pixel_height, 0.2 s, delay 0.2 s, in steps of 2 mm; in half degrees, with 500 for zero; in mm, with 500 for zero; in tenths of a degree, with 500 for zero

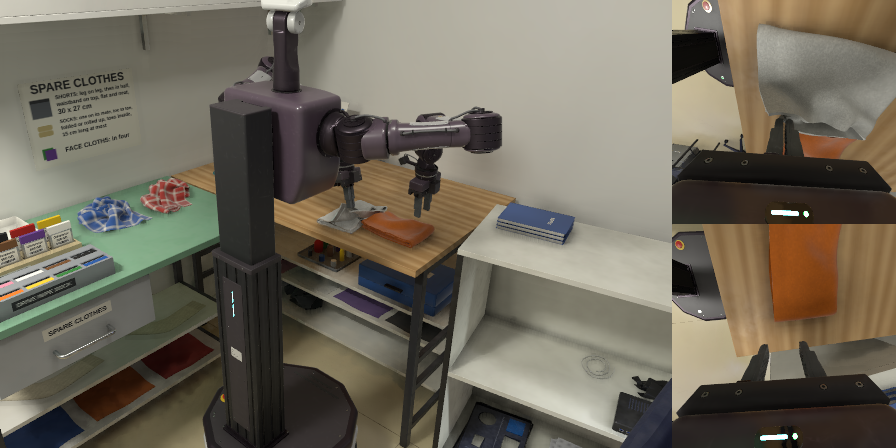R 285 717 1603, 2 99 13, 64 -11 76, 43. L 66 773 1767, 16 96 -23, 62 8 78, 3. Base. Camera 1661, 1 43 90, 100 -2 0

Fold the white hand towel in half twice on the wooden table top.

R421209472 L346198448483498499503 B500500500
